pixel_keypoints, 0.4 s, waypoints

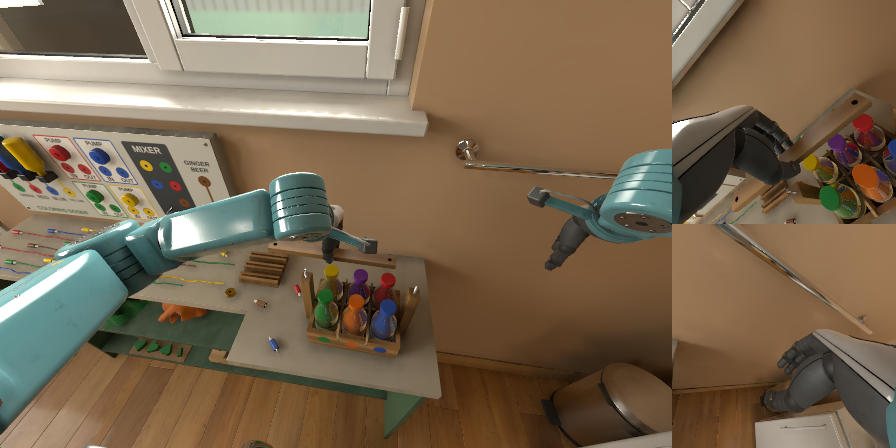R 392 54 450, 0 72 69, 74 -47 49, 40, tips 15 20 124, 21 74 126, 4 74 125. L -9 52 506, 0 72 70, -16 69 -71, 19, tips 15 -28 124, 22 -61 126, 4 -62 125. Base. Camera 641, 0 -72 -69

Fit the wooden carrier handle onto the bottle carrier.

R768465500713559497725531503t500499500i500500500m500500500 L528495483523568498524553477t501484495i499512496m501505499
